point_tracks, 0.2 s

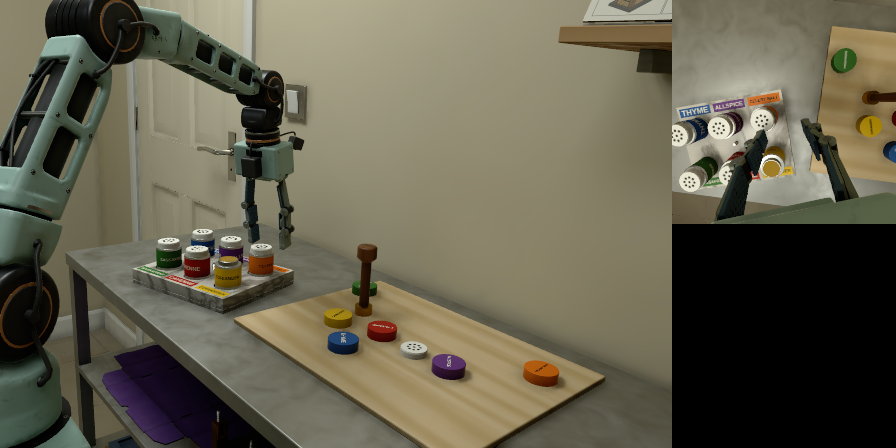R -130 20 1176, 2 93 36, 88 16 -45, 61. Base. Camera 450, 5 -97 -25
0: (264.2, 174.1, 1.133)
1: (251.0, 230.2, 1.194)
2: (285.6, 237.0, 1.158)
base: (0.000, 0.000, 0.000)

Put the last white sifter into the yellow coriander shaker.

0: (276.6, 179.2, 1.092)
1: (264.8, 236.7, 1.156)
2: (297.5, 245.2, 1.111)
